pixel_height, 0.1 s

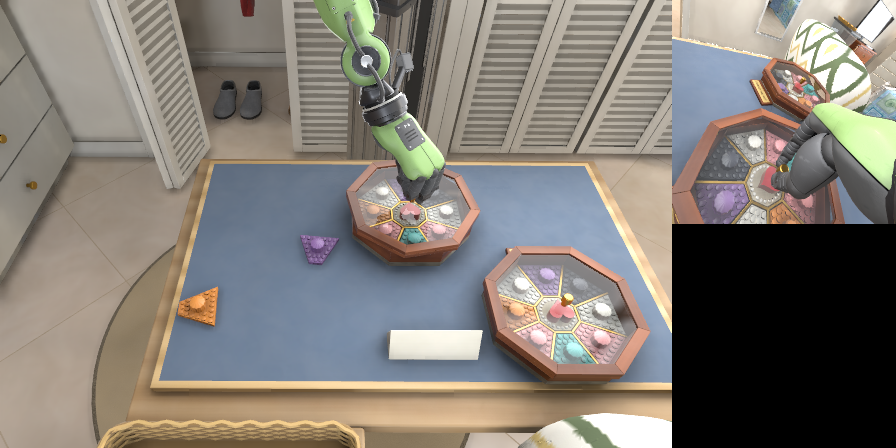R 129 528 523, 3 100 2, 66 0 -75, 1, tips 15 34 124, 17 56 125, 7 45 63, -10 43 56. Base. Camera 604, 1 75 66, 100 -1 0

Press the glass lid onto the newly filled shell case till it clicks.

R414191083505509502499t504516494i502484494m500500500r500500500 B500500500
